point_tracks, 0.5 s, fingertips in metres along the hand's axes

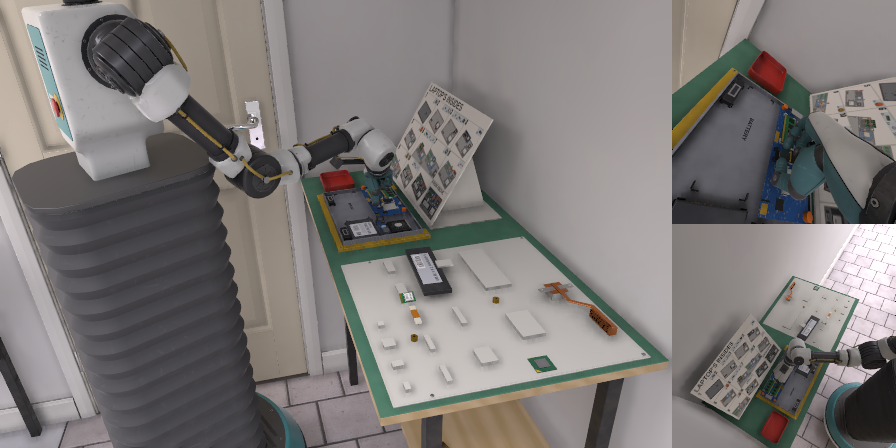R 106 -62 1453, 13 85 52, -2 -52 86, 7, tips 18 30 106, 18 61 108, 6 43 68, -10 41 61, -22 40 55. Base. Camera 642, -7 -89 -46
0: (369.9, 160.1, 1.391)
1: (374.6, 202.6, 1.441)
2: (373.8, 197.8, 1.465)
3 thumb: (0.018, 0.030, 0.106)
4 index: (0.018, 0.061, 0.108)
5 middle: (0.006, 0.043, 0.068)
6 ring: (-0.010, 0.041, 0.061)
7 little: (-0.022, 0.040, 0.055)
base: (0.000, 0.000, 0.000)

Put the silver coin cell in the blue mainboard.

0: (368.4, 160.4, 1.392)
1: (374.3, 202.4, 1.444)
2: (373.5, 197.9, 1.465)
3 thumb: (0.017, 0.031, 0.106)
4 index: (0.018, 0.058, 0.107)
7 little: (-0.021, 0.040, 0.056)
